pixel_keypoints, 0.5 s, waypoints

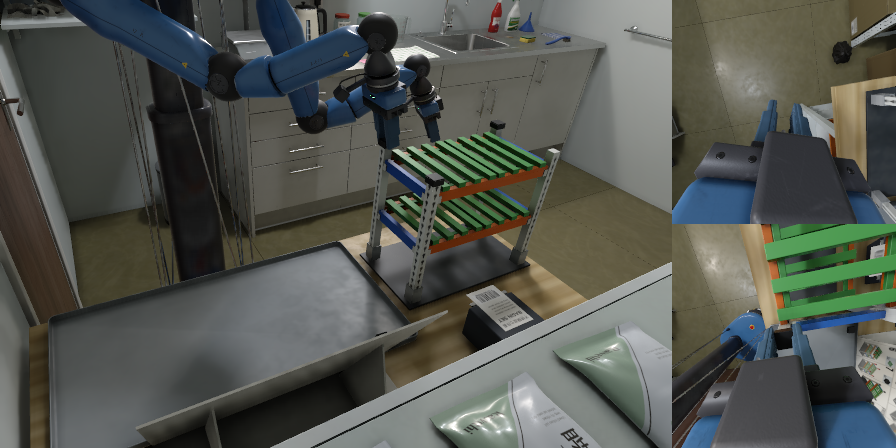R 112 -183 1002, 16 75 64, 47 51 -72, 25. L 300 -273 1431, 33 73 59, 15 58 -80, 22. Base. Camera 730, 5 -83 -56

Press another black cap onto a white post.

R545308511547381501552387520 L587315500 B500500500
